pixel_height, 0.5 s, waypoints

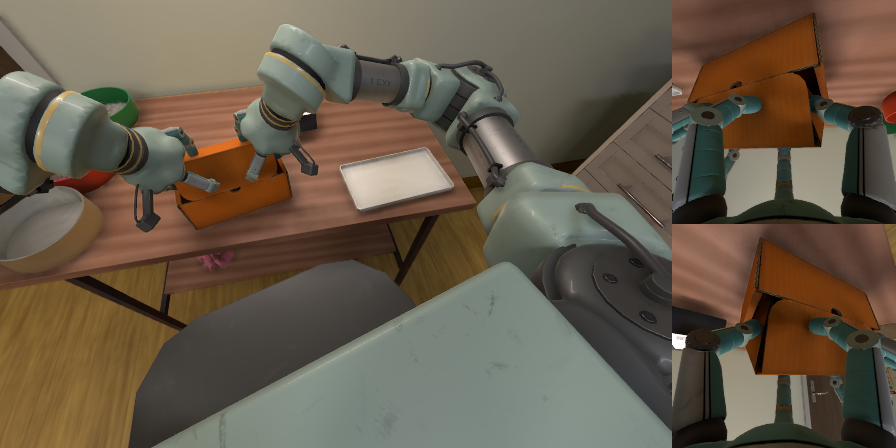R -150 360 402, -45 83 33, -86 -30 -41, 63, tips 0 -37 146, 35 20 147, -36 21 147. L -264 357 347, 2 83 56, -86 30 -42, 59, tips 0 37 146, 31 -20 146, -34 -19 146. Base. Camera 486, 0 83 55, 100 0 0

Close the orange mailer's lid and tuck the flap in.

R261158115502502503490t500499500i500500500m502498499 L194180114502497499489t500500501i500501501m505502500 B500500500
